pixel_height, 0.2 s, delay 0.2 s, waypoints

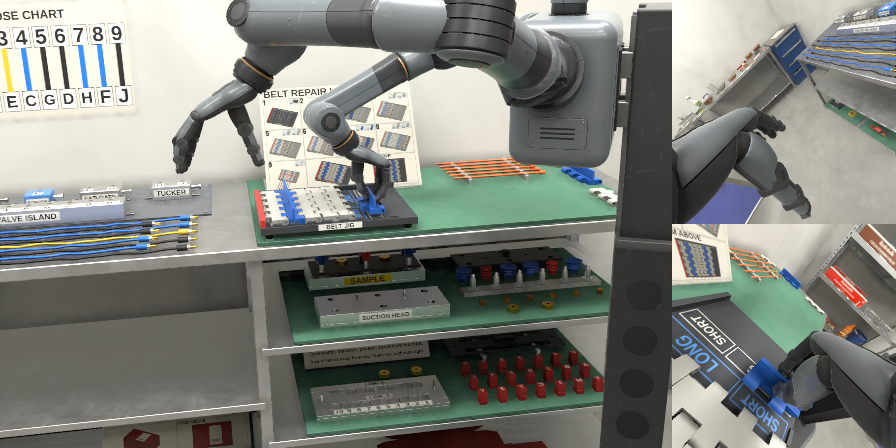R 65 518 1804, 3 100 2, 95 -3 31, 1, tips 17 36 123, 24 54 125, 6 51 124, -13 49 121. L -195 296 1262, 0 100 0, 100 0 4, 96, tips 17 13 122, 29 -106 123, 6 -107 125, -18 -107 121. Base. Camera 598, -1 31 95, 100 3 0

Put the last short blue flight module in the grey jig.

R367197073500500500499t502517494i499490495m500494497r500498499 L220159302 B500500500
